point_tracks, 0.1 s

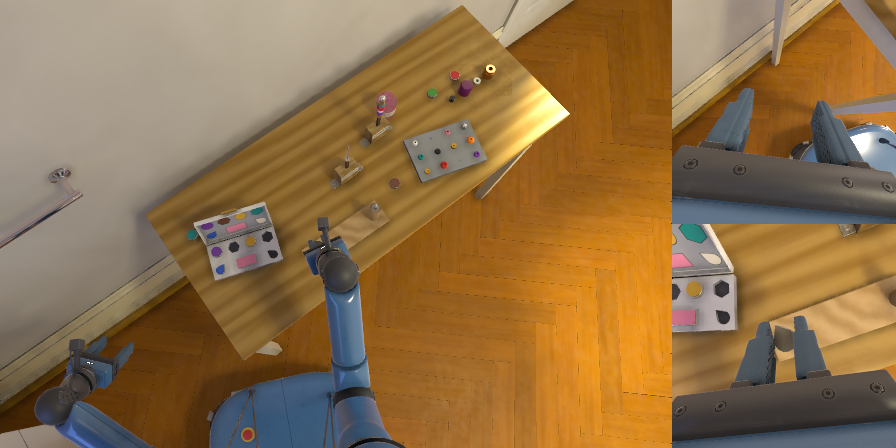R -44 49 1205, -24 -25 94, 91 -41 12, 22. L -552 307 1205, 12 -31 94, 98 21 -5, 60. Base. Camera 2089, 1 -28 -96
0: (328.2, 257.6, 1.093)
1: (309.8, 246.0, 1.203)
2: (325.2, 239.1, 1.208)
10: (85.4, 374.7, 1.092)
11: (129.7, 349.2, 1.203)
12: (99.4, 342.1, 1.207)
base: (0.000, 0.000, 0.000)

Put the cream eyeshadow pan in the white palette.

0: (311.6, 258.6, 1.109)
1: (294.9, 248.4, 1.219)
2: (306.0, 242.0, 1.223)
10: (85.3, 374.8, 1.092)
11: (129.6, 349.3, 1.203)
12: (99.3, 342.1, 1.207)
